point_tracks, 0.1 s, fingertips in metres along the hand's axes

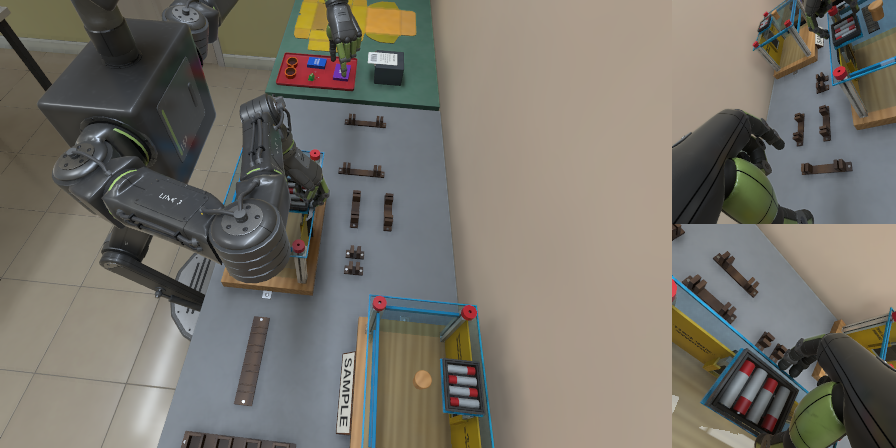R -88 -67 837, -26 63 73, 96 21 16, 70, tips 15 4 124, 24 89 125, 6 89 125, -10 40 66, -21 39 59. L 7 -436 982, 0 62 79, -33 -74 59, 47, tips 16 -4 124, 15 -89 126, 6 -43 74, -10 -40 66, -22 -39 59. Base. Camera 892, 3 -55 -83
0: (308.1, 154.8, 0.749)
1: (278.3, 189.9, 0.829)
2: (316.2, 198.6, 0.844)
3 thumb: (0.015, 0.004, 0.124)
4 index: (0.024, 0.089, 0.125)
5 middle: (0.006, 0.089, 0.125)
6 ring: (-0.010, 0.040, 0.066)
7 little: (-0.021, 0.039, 0.059)
10: (337.8, 16.4, 0.888)
11: (333.6, 57.6, 1.002)
12: (342.0, 69.4, 0.962)
13 thumb: (0.016, -0.004, 0.124)
14 index: (0.015, -0.089, 0.126)
15 middle: (0.006, -0.043, 0.074)
16 ring: (-0.010, -0.040, 0.066)
17 little: (-0.022, -0.039, 0.059)
base: (0.000, 0.000, 0.000)

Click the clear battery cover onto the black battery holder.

0: (306.8, 154.6, 0.749)
1: (277.1, 189.7, 0.829)
2: (315.0, 198.5, 0.844)
4 index: (0.024, 0.090, 0.125)
5 middle: (0.006, 0.090, 0.125)
10: (337.8, 16.3, 0.888)
11: (333.7, 57.6, 1.002)
12: (341.9, 69.4, 0.962)
13 thumb: (0.015, -0.004, 0.124)
